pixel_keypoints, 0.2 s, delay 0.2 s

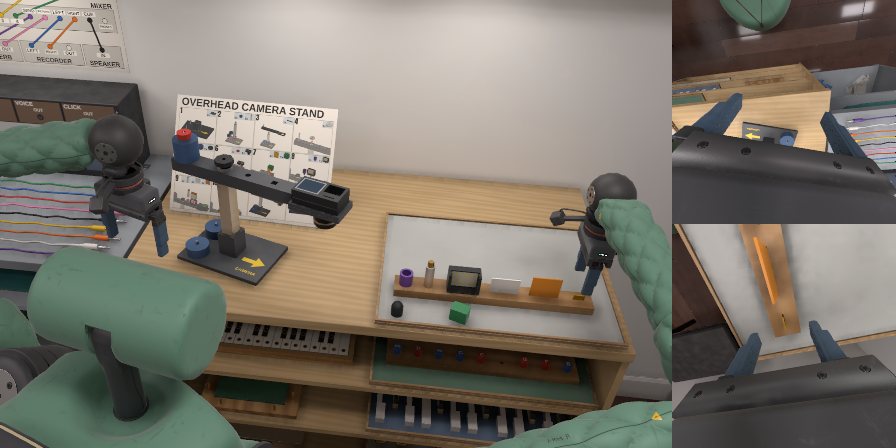R 526 113 1339, -2 81 59, 13 -58 80, 68. L -372 29 1181, -2 81 59, -89 -28 36, 110. Base. Camera 966, 2 -81 -59

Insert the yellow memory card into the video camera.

R760518505749606506742565505 L290441500 B500500500
